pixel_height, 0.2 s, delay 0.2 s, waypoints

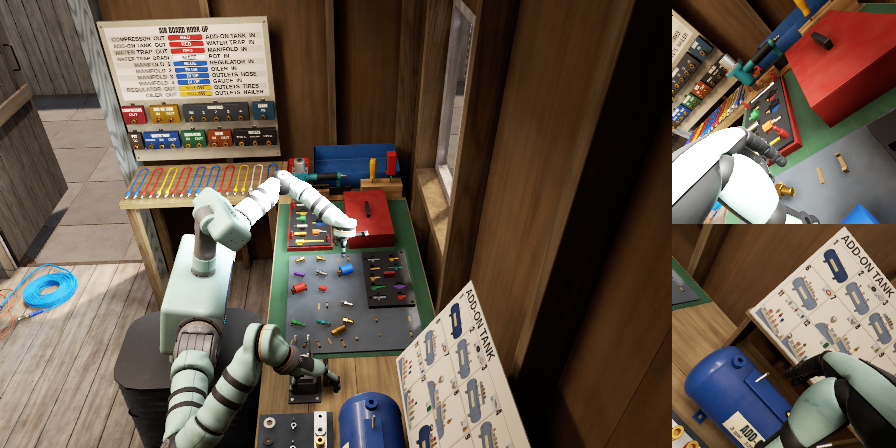R -73 999 710, 0 100 0, 100 0 5, 81, tips 13 -10 103, 18 89 104, 3 90 105. L -14 1258 1510, 1 100 0, 35 0 -94, 39, tips 13 -4 105, 13 -74 106, 5 -36 62. Base. Camera 1359, -1 60 80, 100 2 0

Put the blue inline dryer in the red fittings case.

R313386360500500500500t500500500i500500500 L343261073500496501501t500500500i500500500m500500500 B500500500
